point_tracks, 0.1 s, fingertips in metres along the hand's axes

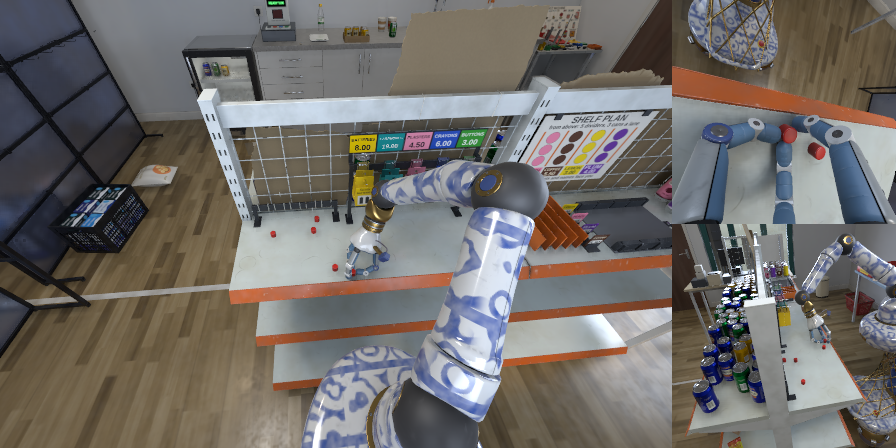R 51 142 791, -31 87 37, -95 -32 -4, 13, tips 0 -13 132, 16 10 148, -11 6 133. Base. Camera 682, 0 -68 -73
0: (366.8, 236.3, 0.747)
1: (357.6, 273.0, 0.792)
2: (346.9, 269.4, 0.791)
3 thumb: (0.000, -0.013, 0.132)
4 index: (0.016, 0.010, 0.148)
5 middle: (-0.011, 0.006, 0.133)
base: (0.000, 0.000, 0.000)

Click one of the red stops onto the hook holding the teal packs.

0: (366.8, 236.3, 0.747)
1: (355.4, 272.3, 0.792)
2: (349.0, 270.1, 0.791)
4 index: (0.008, 0.005, 0.147)
5 middle: (-0.011, 0.007, 0.133)
